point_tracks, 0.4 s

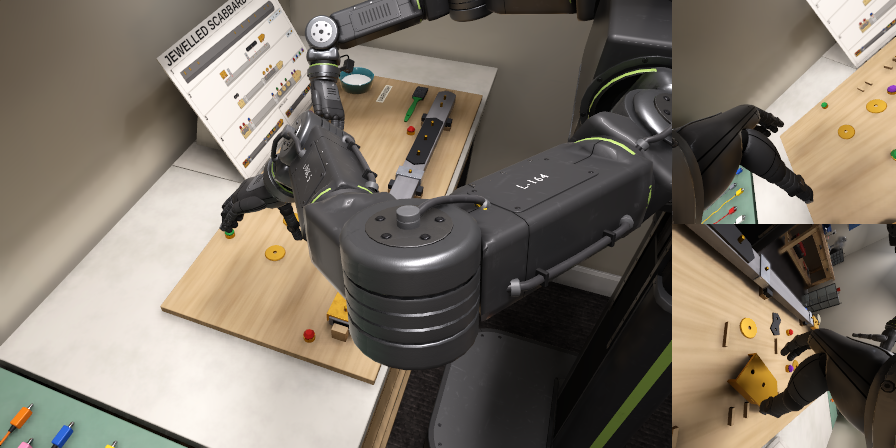R -29 -173 1100, -33 78 53, 45 63 -64, 65, tips 12 0 104, 20 78 105, 5 78 105, -8 34 55, -18 33 50. L -102 3 786, 3 70 71, 93 24 -28, 81, tips 13 10 103, 18 -89 104, 3 -90 105, -11 -90 102, -24 -88 86. Base. Camera 744, -3 -70 -71
0: (340.5, 85.3, 1.036)
1: (312.0, 128.2, 1.127)
2: (329.9, 149.9, 1.073)
3: (0.012, 0.000, 0.104)
4: (0.020, 0.078, 0.105)
5: (0.005, 0.078, 0.105)
6: (-0.008, 0.034, 0.055)
7: (-0.018, 0.033, 0.050)
10: (254.3, 161.0, 0.700)
11: (296.7, 233.6, 0.772)
12: (235.5, 216.7, 0.800)
13: (0.013, 0.010, 0.103)
14: (0.018, -0.089, 0.104)
15: (0.003, -0.090, 0.105)
16: (-0.011, -0.090, 0.102)
17: (-0.024, -0.088, 0.086)
base: (0.000, 0.000, 0.000)

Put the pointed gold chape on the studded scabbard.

0: (340.9, 88.0, 1.041)
1: (312.1, 130.4, 1.132)
2: (330.0, 152.1, 1.078)
3: (0.012, 0.001, 0.104)
10: (254.6, 160.9, 0.700)
11: (296.9, 233.5, 0.772)
12: (235.7, 216.6, 0.800)
